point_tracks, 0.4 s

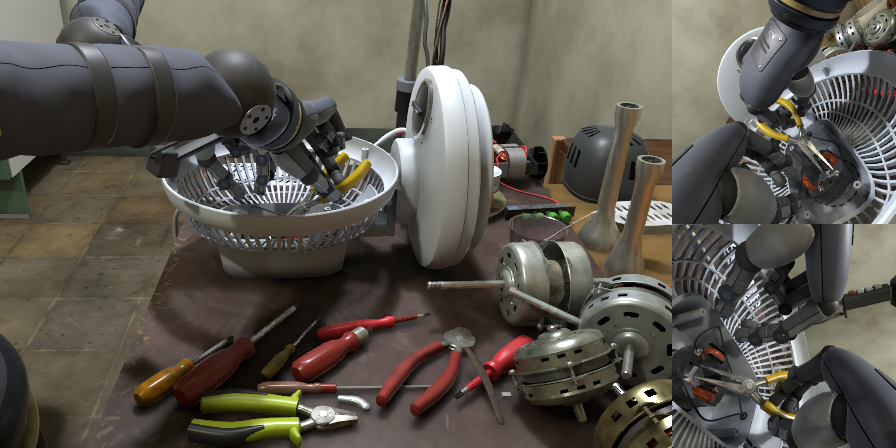R -5 -42 736, 53 64 56, -8 -62 78, 6, tips 15 36 124, 23 56 126, 7 57 125, -10 43 56, -22 42 51. L -105 -46 769, 29 84 47, -95 30 6, 12, tips 15 -34 125, 24 -60 125, 7 -60 125, -10 -40 66, -21 -40 59. Camera 396, 2 -89 -45
0: (268.6, 107.9, 0.669)
1: (331.7, 192.5, 0.726)
2: (329.9, 179.4, 0.746)
3: (0.015, 0.036, 0.124)
4: (0.023, 0.056, 0.126)
5: (0.007, 0.057, 0.125)
6: (-0.010, 0.043, 0.056)
7: (-0.022, 0.042, 0.051)
10: (208.1, 89.9, 0.713)
11: (234.0, 188.3, 0.770)
12: (259.2, 180.2, 0.768)
13: (0.015, -0.034, 0.125)
14: (0.024, -0.060, 0.125)
15: (0.007, -0.060, 0.125)
16: (-0.010, -0.040, 0.066)
17: (-0.021, -0.040, 0.059)

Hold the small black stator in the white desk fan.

0: (267.5, 99.6, 0.691)
1: (327.4, 190.6, 0.729)
2: (328.4, 183.0, 0.747)
3: (0.018, 0.055, 0.117)
4: (0.022, 0.046, 0.121)
5: (0.006, 0.048, 0.121)
6: (-0.011, 0.042, 0.056)
10: (208.0, 89.8, 0.713)
11: (234.0, 188.1, 0.770)
12: (259.1, 180.1, 0.768)
14: (0.023, -0.061, 0.125)
